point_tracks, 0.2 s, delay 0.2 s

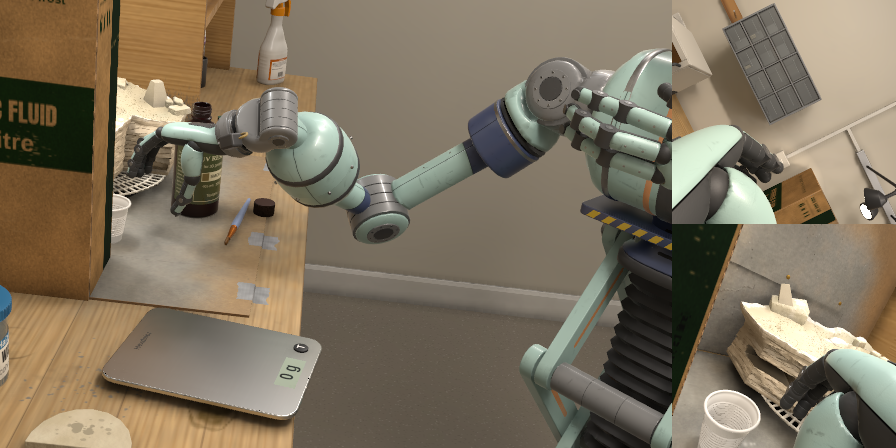R -257 -52 1332, -51 78 37, -73 -62 31, 73, tips 15 2 124, 21 91 126, 4 91 125, -12 91 122. L 263 -114 839, -52 -55 66, 83 -15 53, 96, tips 15 12 123, 21 -106 124, 4 -106 125, -13 -107 122. Camera 589, 13 -91 -39
0: (193.1, 117.9, 1.287)
1: (177.4, 206.5, 1.317)
2: (134.1, 167.2, 1.346)
3: (0.015, 0.002, 0.124)
4: (0.021, 0.091, 0.126)
5: (0.004, 0.091, 0.125)
6: (-0.012, 0.091, 0.122)
10: (732.4, 164.6, 0.760)
11: (667.6, 92.3, 0.870)
12: (581.8, 102.2, 0.808)
13: (0.015, 0.012, 0.123)
14: (0.021, -0.106, 0.124)
15: (0.004, -0.106, 0.125)
16: (-0.013, -0.107, 0.122)

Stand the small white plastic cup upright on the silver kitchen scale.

0: (198.2, 118.2, 1.308)
1: (167.8, 204.6, 1.307)
2: (134.2, 166.7, 1.355)
3: (0.015, 0.003, 0.124)
4: (0.021, 0.090, 0.126)
5: (0.004, 0.090, 0.125)
6: (-0.012, 0.092, 0.122)
10: (732.4, 164.4, 0.760)
11: (667.6, 92.2, 0.870)
12: (581.9, 101.9, 0.808)
